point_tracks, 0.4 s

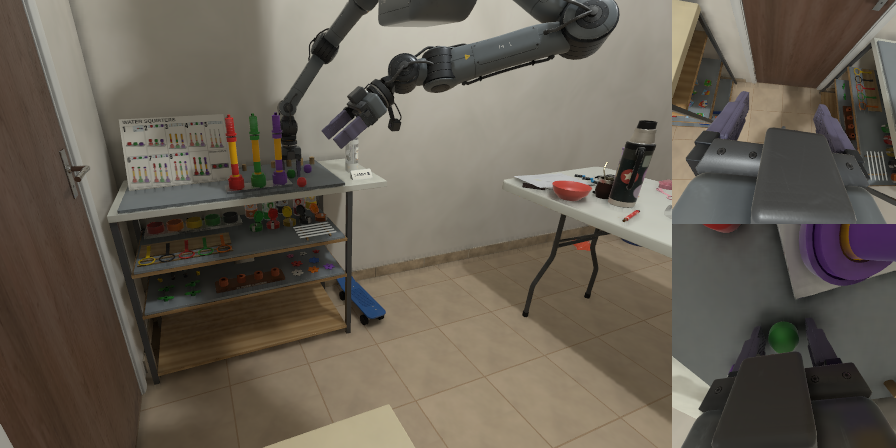R -203 -224 1666, 1 91 41, -97 11 -23, 58. L -3 -202 849, -75 66 6, -27 -39 88, 94. Base. Camera 1326, 0 -91 -41
0: (288.5, 146.8, 1.617)
1: (298.6, 172.6, 1.675)
2: (281.3, 174.0, 1.657)
10: (373.1, 99.6, 0.841)
11: (327.2, 130.8, 0.899)
12: (340.7, 140.0, 0.799)
base: (0.000, 0.000, 0.000)

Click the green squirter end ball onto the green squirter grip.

0: (288.7, 147.0, 1.617)
1: (292.4, 173.3, 1.669)
2: (287.9, 173.7, 1.664)
10: (373.1, 99.7, 0.841)
11: (327.2, 130.8, 0.899)
12: (340.7, 140.0, 0.799)
